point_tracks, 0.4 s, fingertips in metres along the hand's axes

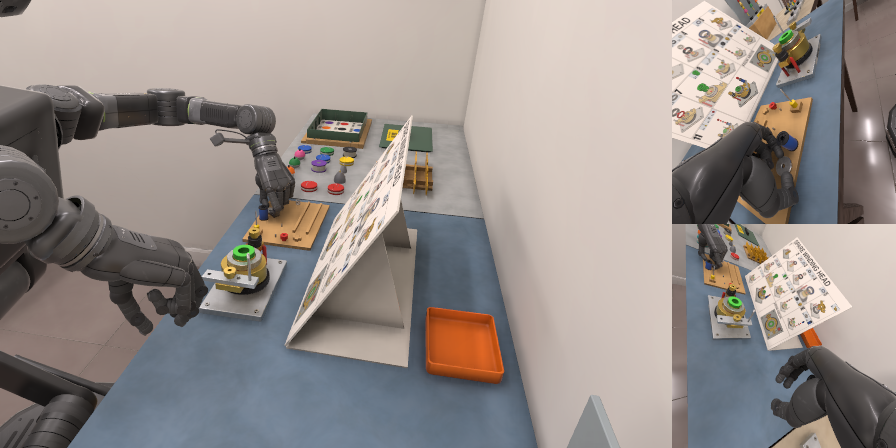R -204 109 540, -4 86 50, 82 -26 51, 22, tips 15 28 125, 23 65 125, 6 65 126, -10 40 66, -21 39 59. L -155 -25 1096, -3 87 50, -49 -45 75, 12, tips 18 -28 106, 18 -65 108, 6 -44 67, -10 -40 59, -21 -39 54. Base. Camera 533, 3 -87 -50
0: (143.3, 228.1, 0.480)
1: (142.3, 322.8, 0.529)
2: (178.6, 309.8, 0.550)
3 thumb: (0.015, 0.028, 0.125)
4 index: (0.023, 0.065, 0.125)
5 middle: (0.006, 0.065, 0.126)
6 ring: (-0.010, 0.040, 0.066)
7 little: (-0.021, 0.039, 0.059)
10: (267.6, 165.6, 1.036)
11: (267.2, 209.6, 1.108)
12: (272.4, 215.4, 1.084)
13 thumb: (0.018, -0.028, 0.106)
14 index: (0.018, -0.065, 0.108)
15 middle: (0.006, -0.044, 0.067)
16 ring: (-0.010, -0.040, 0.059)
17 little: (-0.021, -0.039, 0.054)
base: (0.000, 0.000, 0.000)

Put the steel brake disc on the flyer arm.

0: (143.4, 228.1, 0.480)
1: (142.5, 322.7, 0.529)
2: (178.7, 309.8, 0.550)
4 index: (0.023, 0.065, 0.126)
6 ring: (-0.010, 0.040, 0.065)
10: (268.2, 160.5, 1.030)
11: (268.2, 205.5, 1.100)
12: (272.8, 210.4, 1.079)
13 thumb: (0.017, -0.030, 0.105)
14 index: (0.019, -0.061, 0.106)
15 middle: (0.006, -0.045, 0.064)
16 ring: (-0.011, -0.042, 0.057)
17 little: (-0.021, -0.041, 0.052)
